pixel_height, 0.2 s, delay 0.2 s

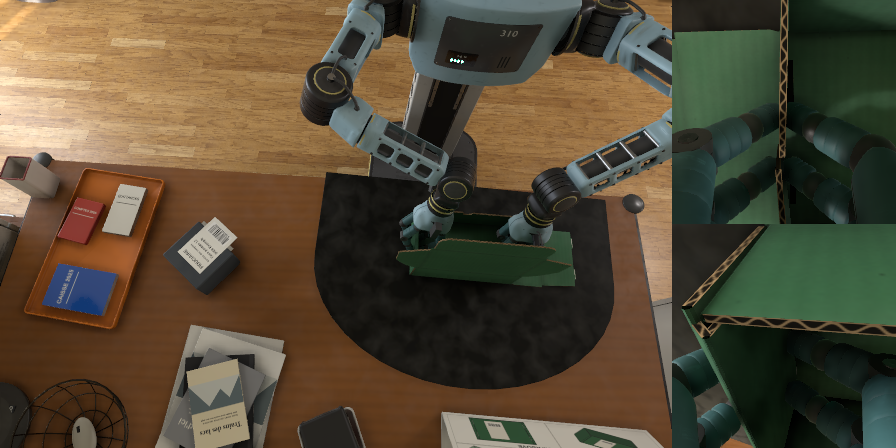R 174 947 296, -23 93 -30, 97 19 -16, 8, tips 18 -16 127, 19 8 126, -19 7 127, -19 -16 128. L 399 952 275, -4 96 -27, -99 0 14, 0, tips 19 5 130, 19 -7 130, -19 -8 126, -19 6 127. Base. Camera 980, -2 94 34, 100 2 0

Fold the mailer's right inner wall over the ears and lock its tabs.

R419241031498495485530t500487503i500520504m500522503r500486503 L512251021502500500500t499477486i500537470m500514492r500486492 B500500500
